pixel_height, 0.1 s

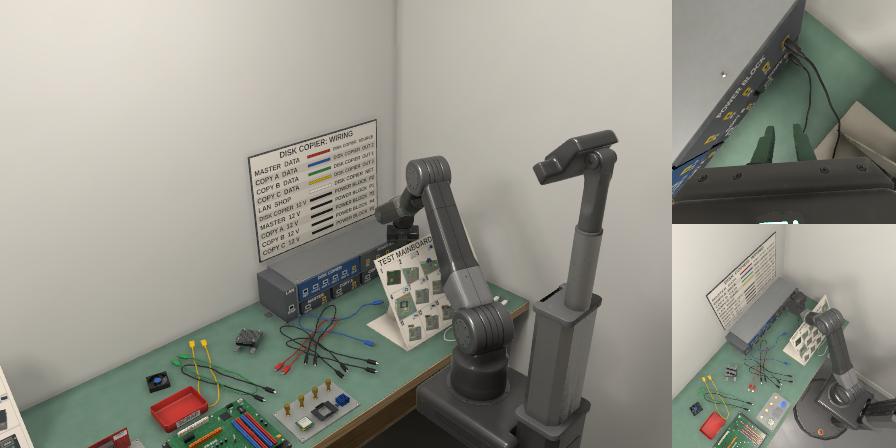R 198 1061 1884, 2 96 28, 99 0 -10, 26. Base. Camera 1189, -2 44 90, 100 4 0

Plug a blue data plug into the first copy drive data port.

R396256127503527499500 B500500500
